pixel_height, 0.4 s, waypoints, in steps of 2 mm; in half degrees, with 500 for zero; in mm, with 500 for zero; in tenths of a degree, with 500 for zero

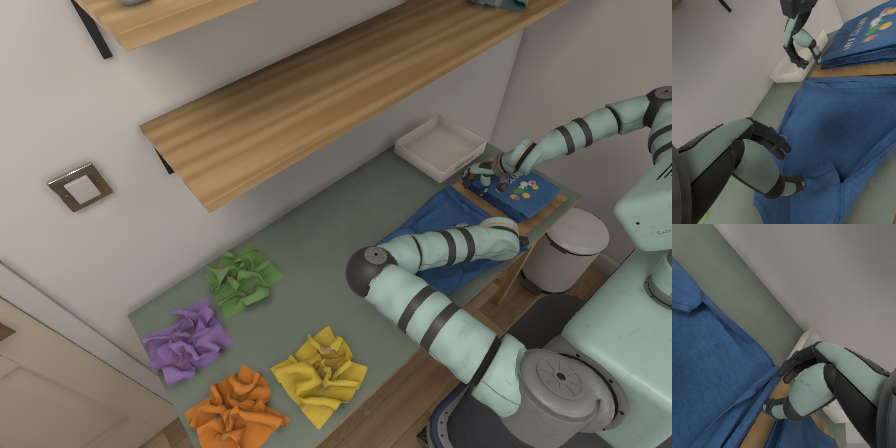R 346 839 774, 0 100 0, -67 0 74, 33, tips 13 17 105, 18 62 105, 4 62 105. L 259 818 550, 0 100 0, 35 0 -94, 33, tips 13 -16 104, 18 -62 105, 4 -62 105. Base. Camera 1720, -5 78 62, 100 7 0

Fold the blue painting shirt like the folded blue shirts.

R478225438500488500499t500500500i500500500m500500500 L407245436497477498499t500500500i500500500m500500500 B500500500
